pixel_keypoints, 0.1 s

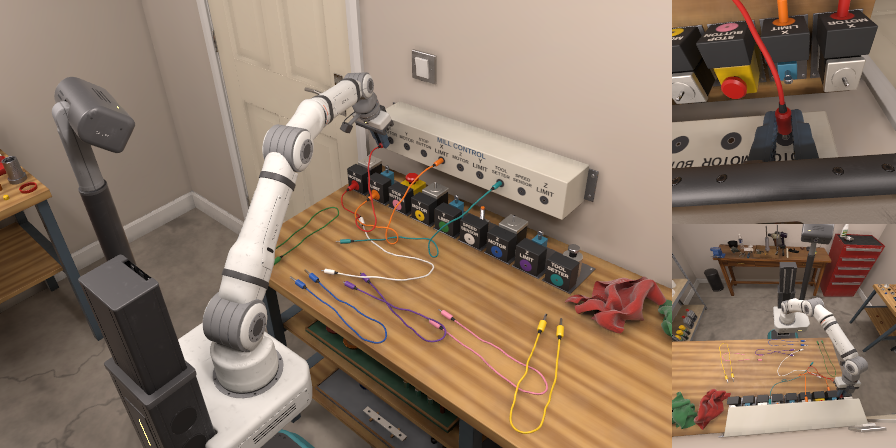R 138 -241 1863, 35 58 73, -69 -37 62, 14. Base. Camera 1110, -9 -80 -59

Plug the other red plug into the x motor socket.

R536332505551375507546372502 B500500500
